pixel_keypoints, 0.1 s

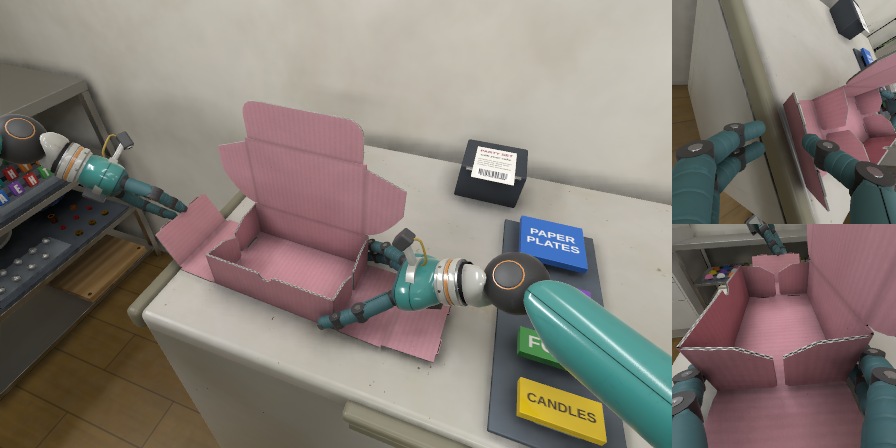R 22 87 581, -79 8 60, 44 -61 66, 126, tips 0 -81 142, 12 73 147, -12 71 148. L -288 -29 677, 77 41 49, 55 -3 -84, 35, tips 0 26 145, 12 -26 147, -12 -26 147. Base. Camera 1269, 0 -74 -68

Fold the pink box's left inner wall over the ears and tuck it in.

R585585502492636504529539499t500506503i500495501m500494502 L267427510341474501334477514t500509502i500498500m500498500 B500500500
